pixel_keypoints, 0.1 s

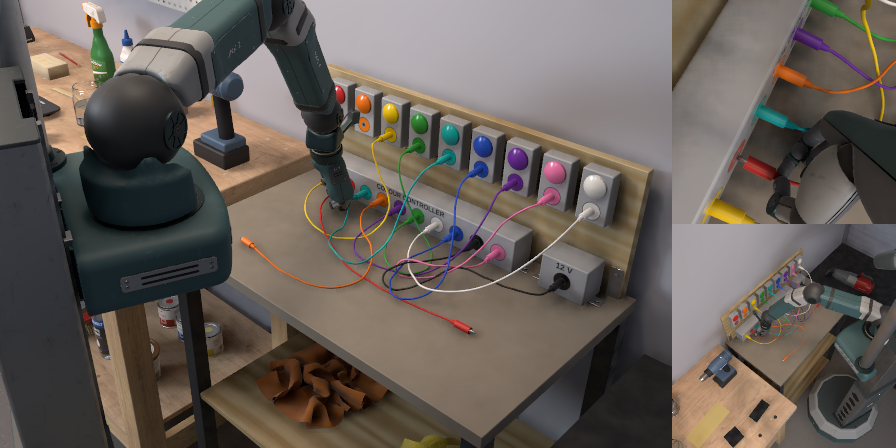R -10 -59 1631, -22 27 94, 42 89 -15, 0, tips 16 37 107, 19 52 108, 6 45 63. Base. Camera 1656, -1 -86 -51

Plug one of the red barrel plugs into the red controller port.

R509428501494450501498463501t501507496i502494497m500500500 B500500500
